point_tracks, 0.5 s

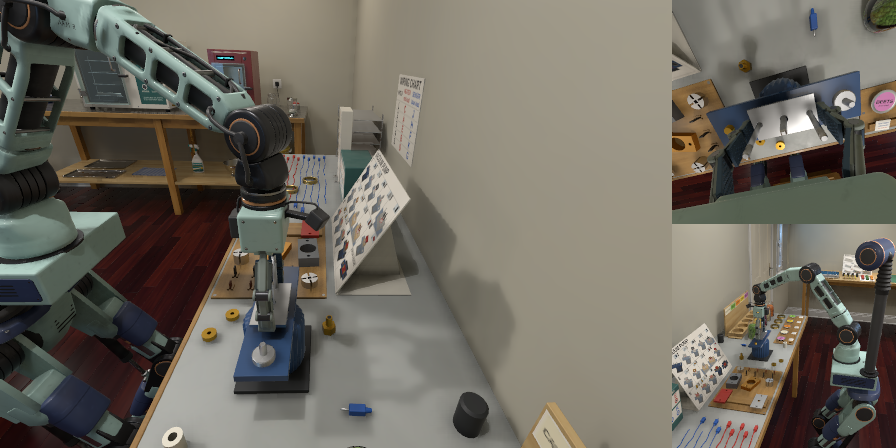R -110 128 533, -4 88 47, 4 47 -88, 105. Base. Camera 514, 3 -88 -47
0: (266.5, 237.5, 0.477)
1: (275.9, 275.0, 0.588)
2: (265.2, 324.7, 0.478)
base: (0.000, 0.000, 0.000)

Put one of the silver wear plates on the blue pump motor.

0: (267.2, 247.5, 0.487)
1: (275.9, 283.5, 0.595)
2: (266.2, 331.6, 0.491)
